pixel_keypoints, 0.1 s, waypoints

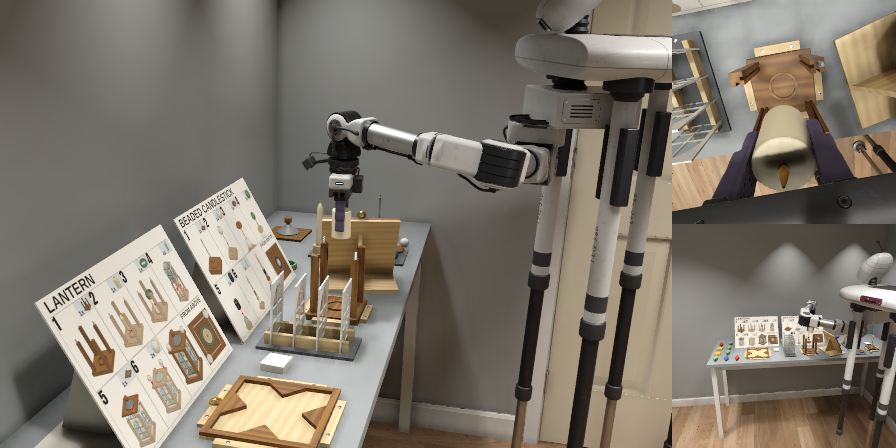R 12 -2 1603, -3 96 29, 15 -28 95, 43. Base. Camera 672, 3 -96 -28

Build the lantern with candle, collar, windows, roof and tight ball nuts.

R506433503502514506506504500 B500500500
